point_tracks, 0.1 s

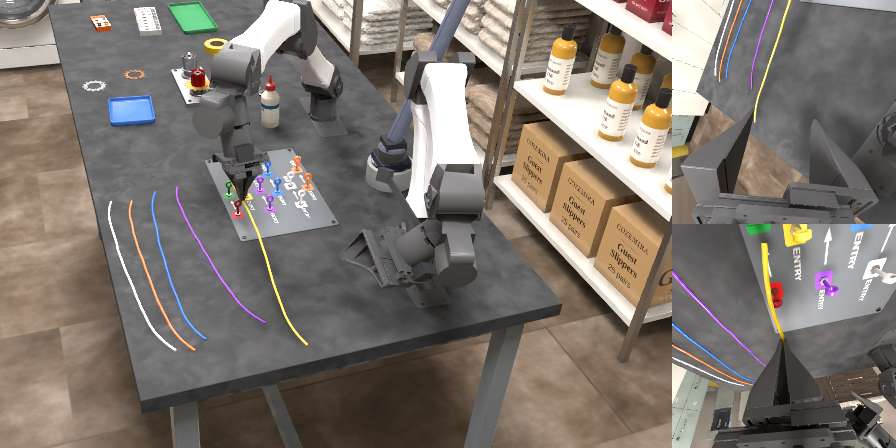R -180 -55 1521, 13 94 33, 92 -23 31, 2. L 39 53 1328, -69 50 52, 65 11 76, 75. Camera 940, 6 -80 -59
0: (229.5, 132.4, 1.482)
1: (234.8, 195.2, 1.518)
2: (245.8, 192.6, 1.525)
10: (412.4, 218.6, 1.266)
11: (376.2, 257.4, 1.364)
12: (340.4, 253.0, 1.293)

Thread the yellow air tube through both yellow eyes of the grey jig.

0: (243.9, 138.8, 1.473)
1: (251.4, 201.4, 1.510)
2: (261.4, 198.8, 1.516)
10: (412.3, 218.6, 1.266)
11: (376.1, 257.4, 1.364)
12: (340.3, 253.0, 1.293)
